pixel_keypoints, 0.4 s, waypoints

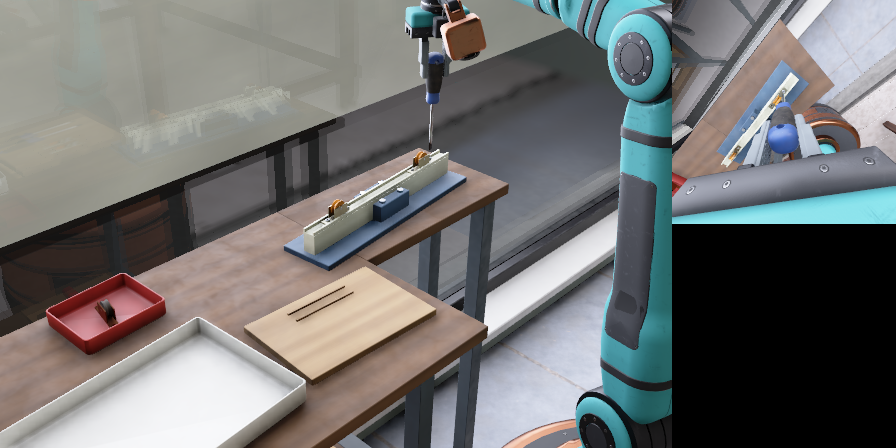R 190 -296 1633, 1 86 50, 98 -11 16, 31. Camera 817, -1 -86 -50

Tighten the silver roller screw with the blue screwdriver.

R599183502586275503606273502
